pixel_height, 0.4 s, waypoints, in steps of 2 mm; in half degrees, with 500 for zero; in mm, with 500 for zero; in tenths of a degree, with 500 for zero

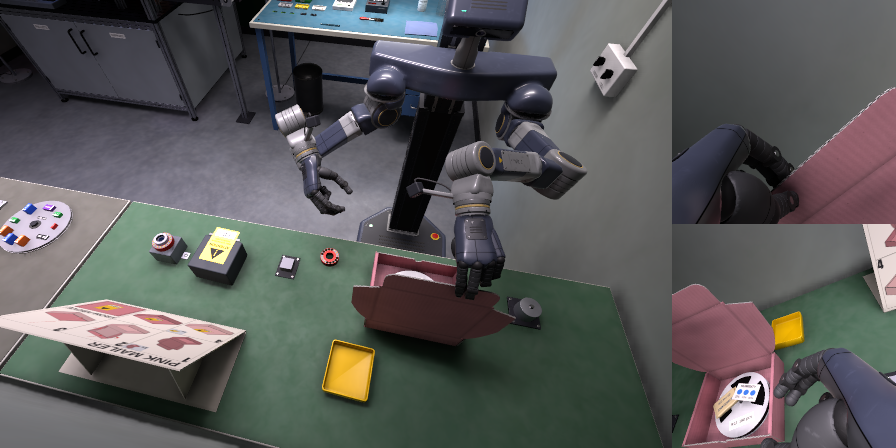R 24 606 520, 83 51 -23, -40 26 -88, 39, tips 15 19 124, 24 74 125, 6 74 125, -10 40 66, -21 39 60. L 245 538 244, 12 89 -44, 18 42 89, 0, tips 15 -42 124, 24 -54 125, 7 -55 126, -10 -40 63, -21 -40 56. Base. Camera 1699, 1 81 59, 100 -1 0

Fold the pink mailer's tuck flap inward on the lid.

R342198546500500500501t500500500i500500500m500500499r500500501l501500499 L462286580494500501501t504467483i496514493m497518490r500500496l500499497 B500501500
